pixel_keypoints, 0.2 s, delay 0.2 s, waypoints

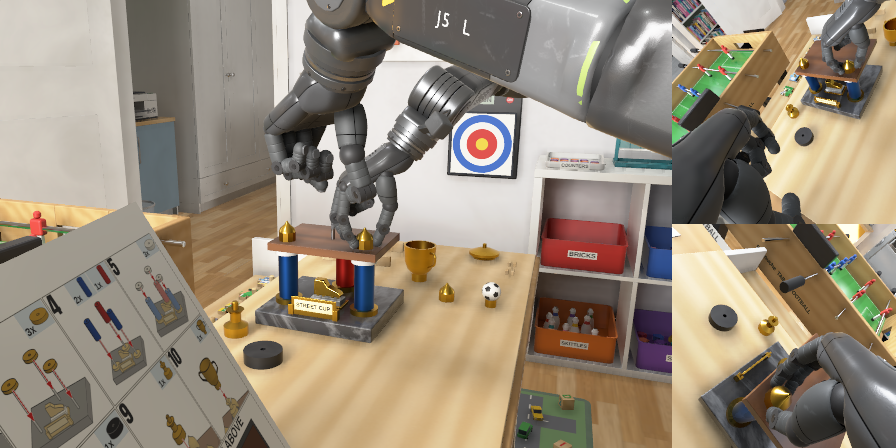R 42 20 882, 0 97 26, -100 1 -1, 17, tips 15 31 124, 24 63 125, 7 62 125, -10 43 55, -22 42 51. L 1 -23 592, 12 94 32, 53 21 -82, 28, tips 16 -17 107, 16 -76 108, 6 -44 74, -10 -40 66, -21 -39 60. Base. Camera 1125, 0 -97 -25

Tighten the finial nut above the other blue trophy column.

R529394501533520492522516510t502526490i498488496m499489495r500500500l501499501 L484273498513468502489455495t500501500i500500500m500500500r500500500l500500500 B500500500
